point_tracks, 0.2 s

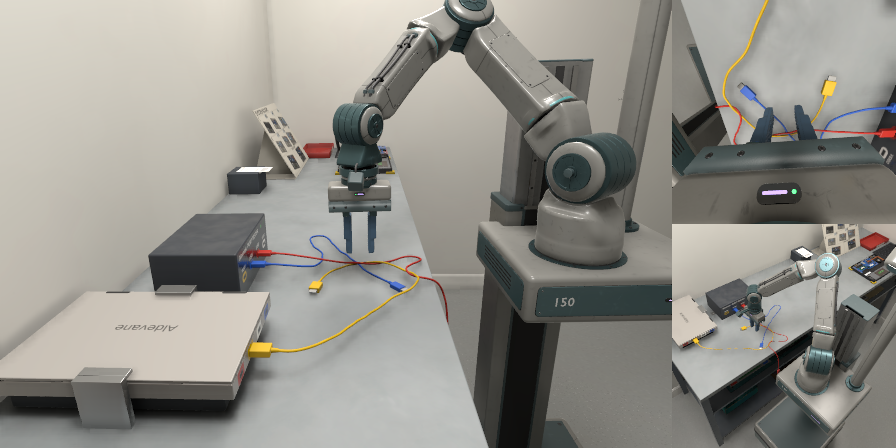R 45 41 834, 3 95 32, -100 3 3, 30. Base. Camera 398, -3 -94 -33
0: (358.1, 182.4, 0.795)
1: (372.4, 244.3, 0.833)
2: (345.9, 244.9, 0.834)
base: (0.000, 0.000, 0.000)

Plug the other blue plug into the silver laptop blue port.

0: (380.5, 183.6, 0.788)
1: (392.6, 244.2, 0.835)
2: (368.3, 248.4, 0.820)
